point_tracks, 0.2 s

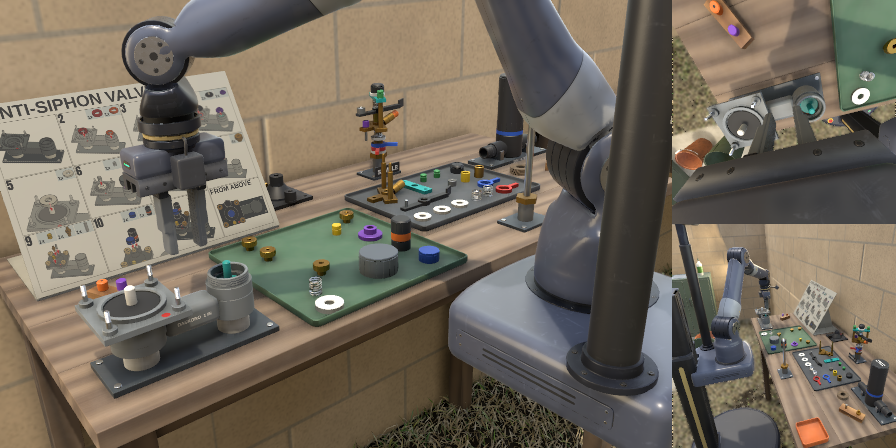R -184 18 794, 4 92 38, 79 -26 56, 27. Base. Camera 443, -4 -93 -37
0: (171.4, 142.5, 0.748)
1: (166.1, 243.5, 0.780)
2: (201.7, 232.8, 0.807)
base: (0.000, 0.000, 0.000)

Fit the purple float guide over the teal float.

0: (206.7, 138.5, 0.788)
1: (198.3, 235.3, 0.819)
2: (235.4, 224.1, 0.849)
